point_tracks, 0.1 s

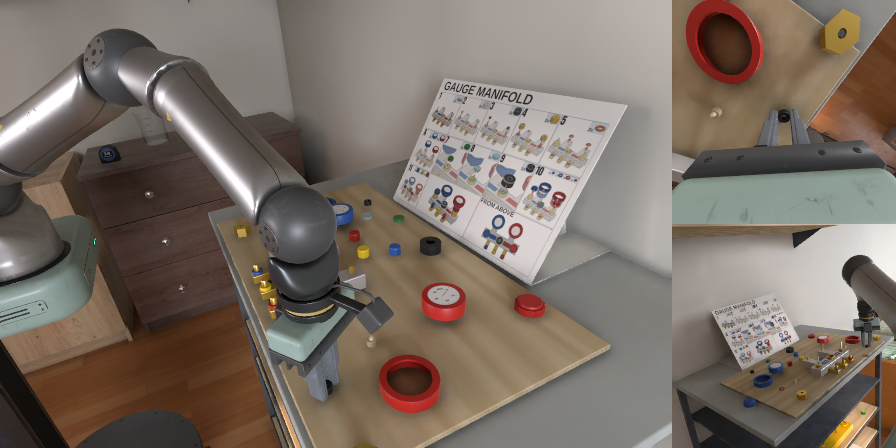R -14 197 519, 11 88 46, -53 44 -72, 17. Camera 439, -11 -88 -46
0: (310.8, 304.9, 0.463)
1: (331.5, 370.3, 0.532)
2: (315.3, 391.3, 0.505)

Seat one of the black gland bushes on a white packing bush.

0: (307.3, 278.6, 0.470)
1: (326.2, 349.1, 0.535)
2: (314.6, 363.3, 0.516)
